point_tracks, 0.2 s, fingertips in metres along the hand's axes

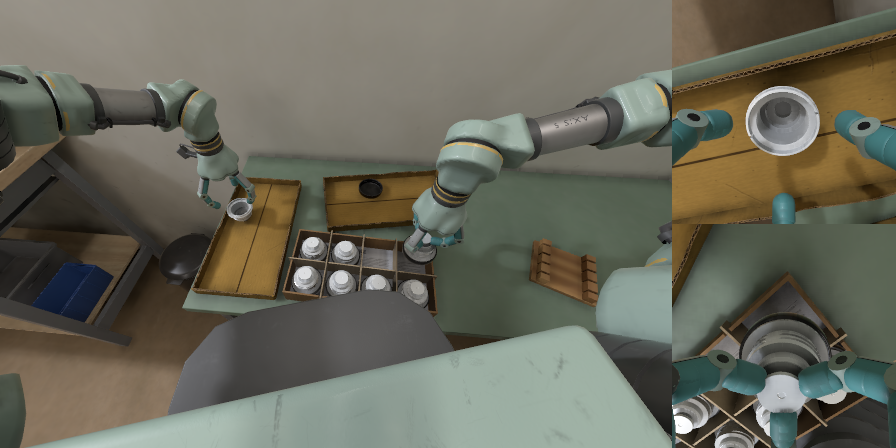R 190 38 543, 0 58 82, 19 80 -57, 23, tips 0 -21 130, 16 9 129, -16 9 129. L -270 -77 655, 0 58 81, -19 -80 57, 78, tips 0 47 146, 41 -24 146, -41 -24 146. Base. Camera 592, 0 -58 -81
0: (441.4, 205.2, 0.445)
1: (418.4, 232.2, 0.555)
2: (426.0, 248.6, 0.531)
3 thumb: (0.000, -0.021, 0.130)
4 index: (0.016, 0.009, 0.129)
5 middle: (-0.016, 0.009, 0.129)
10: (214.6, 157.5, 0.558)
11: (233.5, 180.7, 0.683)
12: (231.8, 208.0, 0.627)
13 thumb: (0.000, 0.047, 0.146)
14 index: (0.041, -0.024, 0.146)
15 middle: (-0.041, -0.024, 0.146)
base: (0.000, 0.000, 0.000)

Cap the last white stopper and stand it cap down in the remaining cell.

0: (440.5, 210.7, 0.452)
1: (418.6, 237.8, 0.559)
2: (423.3, 248.5, 0.544)
3 thumb: (0.000, -0.006, 0.120)
4 index: (-0.003, -0.002, 0.113)
5 middle: (0.004, -0.002, 0.114)
10: (215.7, 160.6, 0.564)
11: (234.2, 182.9, 0.690)
12: (232.6, 210.3, 0.633)
